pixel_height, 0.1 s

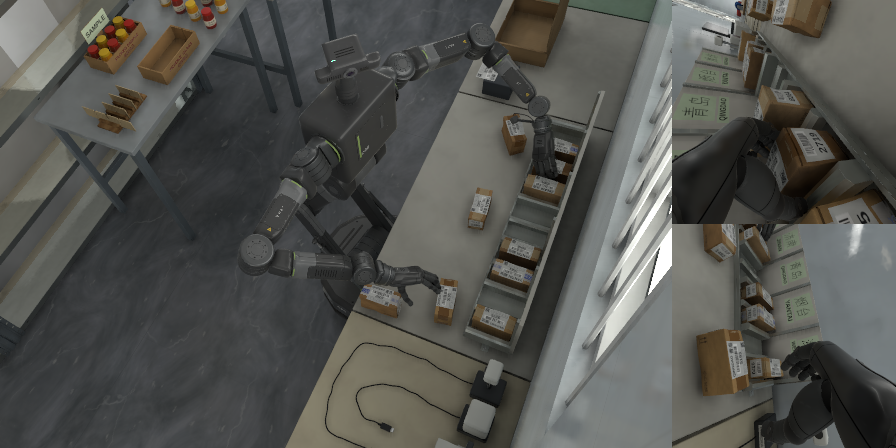R 47 1694 736, 39 82 -42, 88 -19 44, 69, tips 15 5 124, 21 89 125, 4 89 125, -12 90 121, -27 91 109. L 524 1818 1245, 50 83 -25, 44 0 90, 69, tips 15 -4 124, 22 -87 125, 4 -88 125, -12 -87 122, -28 -90 109. Base. Camera 1888, -11 86 51, 99 12 0

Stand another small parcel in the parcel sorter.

R421294194500500500501t500500500i500500500m500499500r500500500l499500500 L548161101500501500501t499499500i499500500m500498500r500500500l500500500 B500500500
